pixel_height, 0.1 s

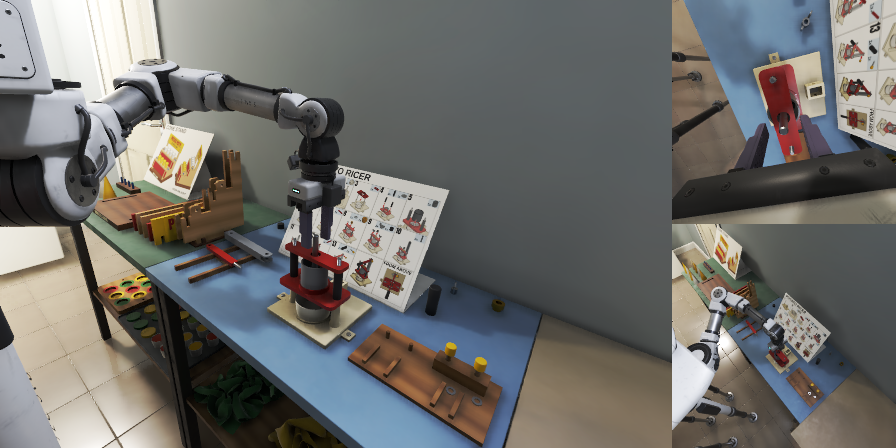R -23 265 564, 0 100 0, 63 0 78, 45. Base. Camera 456, 2 38 92, 100 -6 0

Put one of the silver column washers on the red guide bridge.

R325226220500514500476
